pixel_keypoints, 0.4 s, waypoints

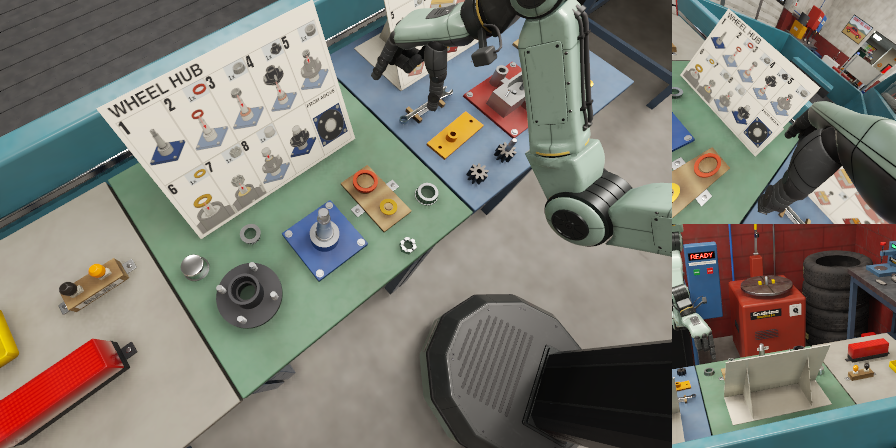R 125 -258 662, -10 43 90, -82 -55 17, 72, tips 20 -8 148, 20 114 152, 8 53 90, -13 48 80. Camera 709, 1 -39 -92

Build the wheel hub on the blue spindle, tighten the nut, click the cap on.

R593244551574343535549307529t500517500i500489499m500500500r500500500
